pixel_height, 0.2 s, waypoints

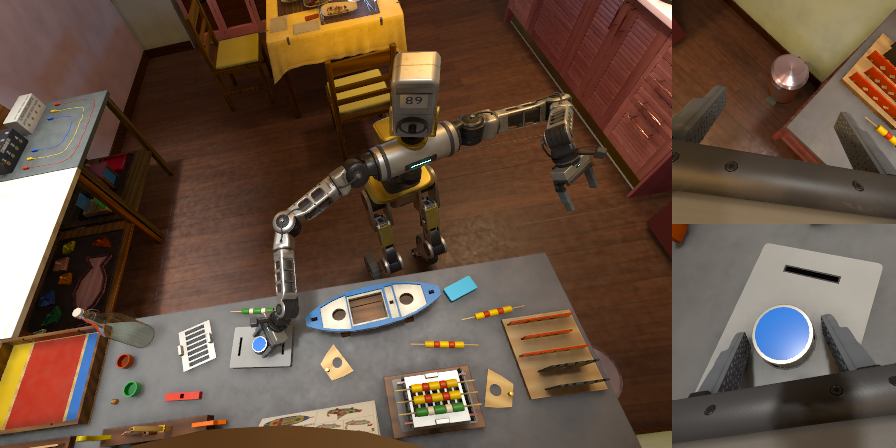R -444 1184 250, -63 69 -37, -51 0 86, 72. L 620 941 607, 44 73 -53, -77 0 -64, 110. Base. Camera 1226, -13 85 52, 99 15 0

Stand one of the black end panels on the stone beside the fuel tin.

R260343047500500498500 L580194285499500500500 B500500500
